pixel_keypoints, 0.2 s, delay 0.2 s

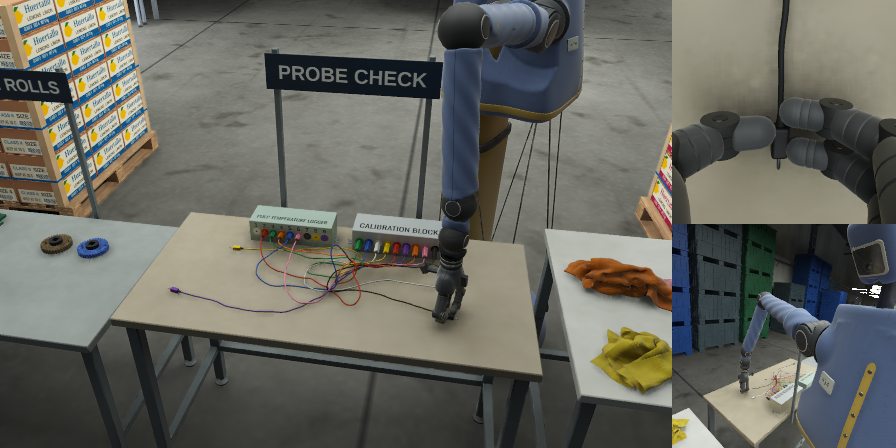R 314 259 1662, 2 85 52, 52 -46 72, 5, tips 0 -18 158, 15 6 161, -15 13 160. Base. Camera 1123, 0 -84 -54

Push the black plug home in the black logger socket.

R594569472592621479593615476t500522487i500484488m500483491 B500500500
